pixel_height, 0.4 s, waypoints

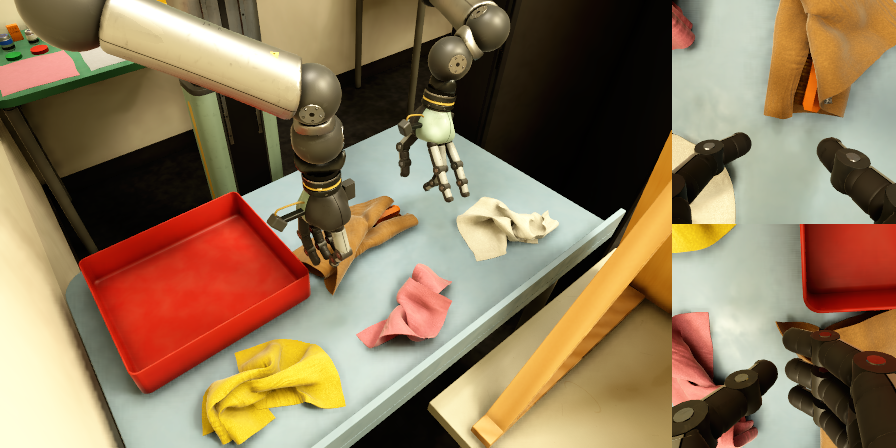R -21 601 530, 5 100 -7, -60 8 80, 5, tips 0 -14 145, 23 9 147, 0 9 147, -23 9 147. L 155 597 736, -18 96 -22, -62 7 79, 45, tips 0 32 145, 23 -101 131, 0 -30 147, -23 -103 129. Base. Camera 714, -1 70 71, 100 2 0

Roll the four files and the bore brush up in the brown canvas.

R328243111505500505545t500479500i500525500m500524499r500524500 L416175117500500500501t500500500i500498498r500501500 B500500500
